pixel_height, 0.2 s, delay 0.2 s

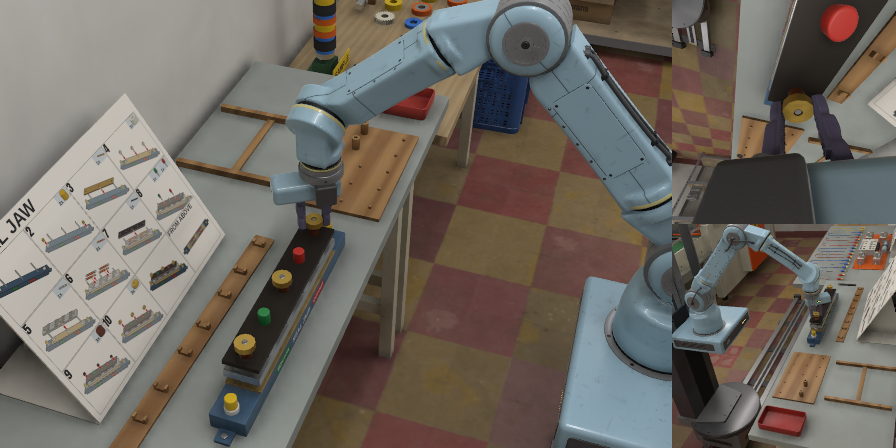R -25 891 1033, 0 100 0, -98 0 -21, 27. Base. Camera 1003, 0 66 75, 100 0 0

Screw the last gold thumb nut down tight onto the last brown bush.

R320222112500603500490 B500500500
